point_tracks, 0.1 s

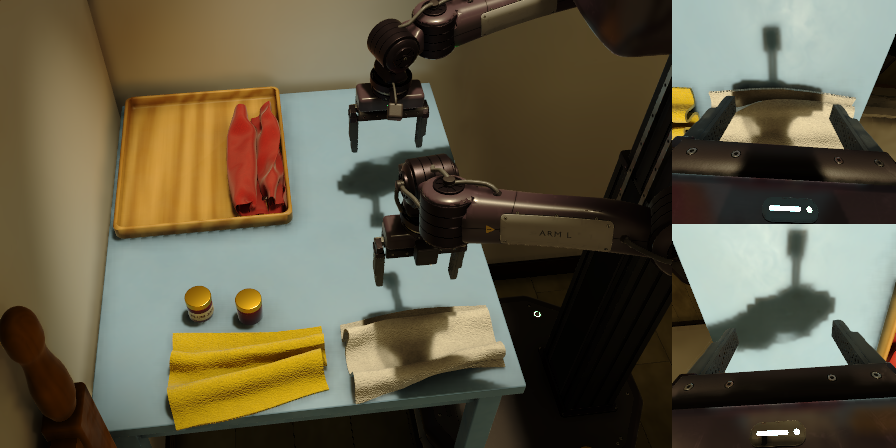R 91 -148 1361, 0 65 76, -99 9 -8, 106. L 126 78 1183, 0 66 75, 99 -9 8, 107. Base. Camera 1039, 0 -66 -75
0: (389.2, 88.3, 1.270)
1: (420.0, 138.1, 1.366)
2: (350.8, 143.5, 1.356)
10: (422.1, 222.3, 1.092)
11: (454.8, 268.8, 1.188)
12: (375.1, 276.4, 1.178)
base: (0.000, 0.000, 0.000)

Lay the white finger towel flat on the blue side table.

0: (389.0, 88.3, 1.270)
1: (419.8, 138.1, 1.366)
2: (350.6, 143.5, 1.356)
10: (422.1, 223.1, 1.093)
11: (454.7, 269.5, 1.189)
12: (375.1, 277.1, 1.179)
